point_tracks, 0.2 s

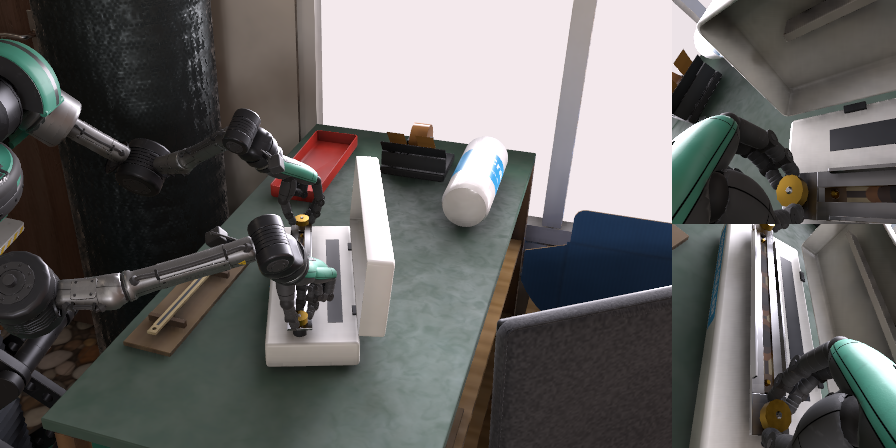R -57 144 1264, 1 86 50, 42 -46 78, 19, tips 15 28 124, 24 63 126, 6 61 125, -10 42 57, -22 42 51. L -66 -13 1533, 1 87 50, -88 25 -41, 19, tips 13 -29 124, 24 -63 125, 6 -62 124, -10 -42 56, -22 -42 51. Base. Camera 847, -1 -86 -50
0: (296.7, 249.8, 1.204)
1: (293.6, 321.0, 1.249)
2: (304.7, 307.4, 1.280)
3: (0.015, 0.028, 0.124)
4: (0.024, 0.063, 0.126)
5: (0.006, 0.061, 0.125)
6: (-0.010, 0.042, 0.057)
7: (-0.022, 0.042, 0.051)
10: (298.9, 159.5, 1.473)
11: (291.7, 218.7, 1.525)
12: (309.7, 213.8, 1.541)
13: (0.013, -0.029, 0.124)
14: (0.024, -0.063, 0.125)
15: (0.006, -0.062, 0.124)
16: (-0.010, -0.042, 0.056)
17: (-0.022, -0.042, 0.051)
base: (0.000, 0.000, 0.000)

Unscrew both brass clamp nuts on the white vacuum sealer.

0: (297.1, 249.6, 1.204)
1: (295.7, 318.3, 1.254)
2: (302.9, 309.6, 1.274)
3: (0.015, 0.033, 0.123)
4: (0.023, 0.059, 0.125)
5: (0.006, 0.059, 0.124)
6: (-0.011, 0.042, 0.057)
10: (299.5, 159.8, 1.473)
11: (295.8, 218.0, 1.528)
12: (306.8, 215.0, 1.538)
13: (0.016, -0.037, 0.122)
14: (0.023, -0.061, 0.124)
15: (0.006, -0.060, 0.123)
16: (-0.011, -0.043, 0.056)
17: (-0.021, -0.041, 0.052)
